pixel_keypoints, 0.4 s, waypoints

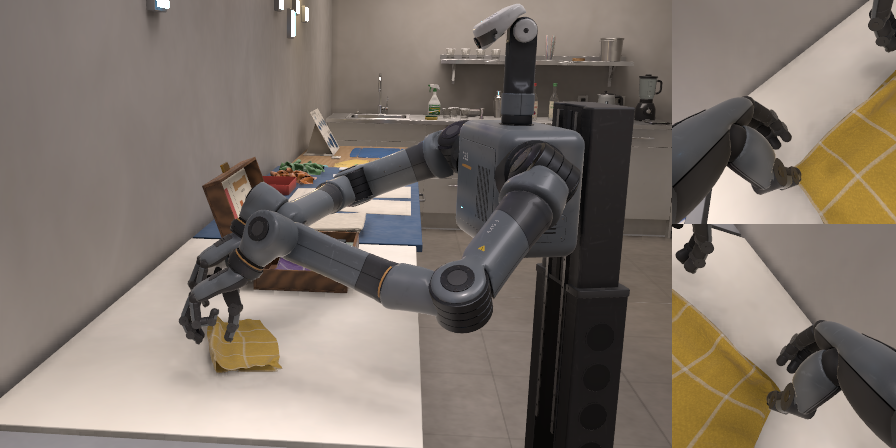R -247 153 1619, -2 98 20, -94 4 -33, 36, tips 17 20 123, 26 73 125, 6 73 125, -13 40 67. L -222 198 1408, -1 97 22, 100 2 -1, 36, tips 17 -20 124, 26 -73 125, 6 -73 125, -13 -40 66. Base. Camera 1415, 1 -98 -21

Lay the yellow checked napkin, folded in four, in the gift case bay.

R403515499415594507391604491t500496500i500503500m500503500r500500500 L382551509397649500370641519t500504500i500497500m500497500r500500500 B500500500
